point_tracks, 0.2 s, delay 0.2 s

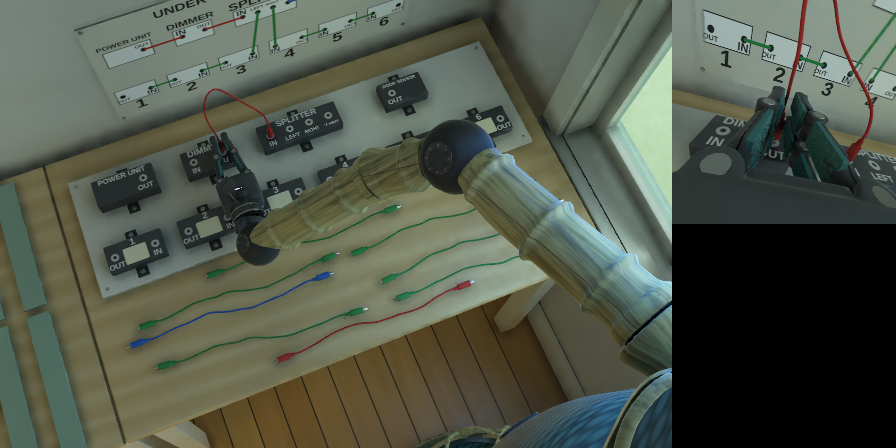R -234 -157 1645, -37 -85 39, 93 -34 14, 11. Camera 1571, 0 -35 -94
0: (239.6, 195.1, 1.598)
1: (213.6, 148.7, 1.643)
2: (228.0, 143.8, 1.647)

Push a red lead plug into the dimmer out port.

0: (241.0, 197.7, 1.612)
1: (217.8, 150.8, 1.657)
2: (227.2, 147.6, 1.660)
